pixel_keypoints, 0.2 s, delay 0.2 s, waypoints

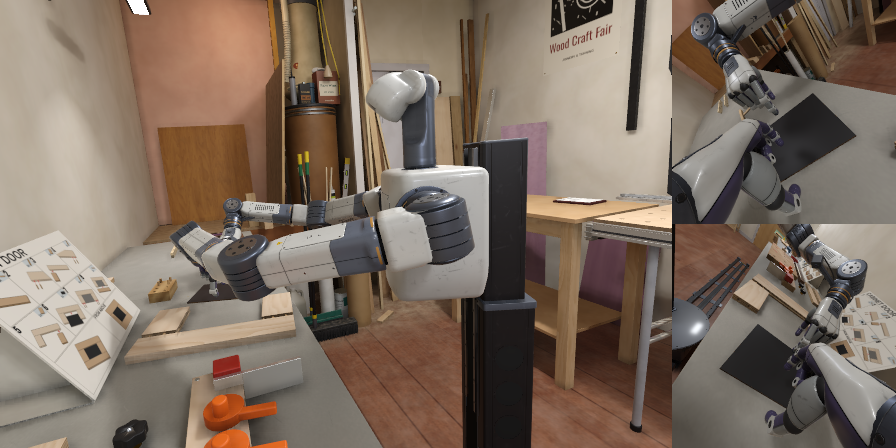R -342 148 1170, 9 99 8, 3 7 -100, 44, tips 15 6 122, 15 87 124, 6 43 75, -10 40 66, -21 39 60. L -350 192 1023, 7 95 29, 6 29 -96, 41, tips 15 -9 119, 15 -87 122, 6 -43 74, -10 -41 66, -22 -39 60. Base. Camera 386, -8 -98 -18

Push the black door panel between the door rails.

R394525501399574491396578513t501518485i501482484m500500500r500500501l500500500 L378545503383605515386596491t502483487i502519486m500500499r500500500l501500499 B500500500
